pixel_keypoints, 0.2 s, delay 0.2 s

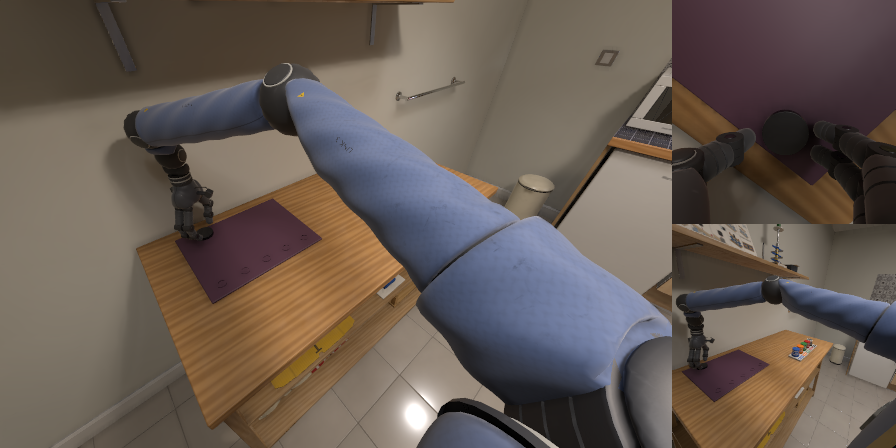R -464 9 893, 0 77 63, -18 62 -76, 64, tips 0 -44 177, 15 43 178, -15 43 178. Base. Head -24 40. Camera 627, 0 -76 -64

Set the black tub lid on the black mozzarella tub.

R356465513376495516361521508t500500500i500500500m500500500 B500500500
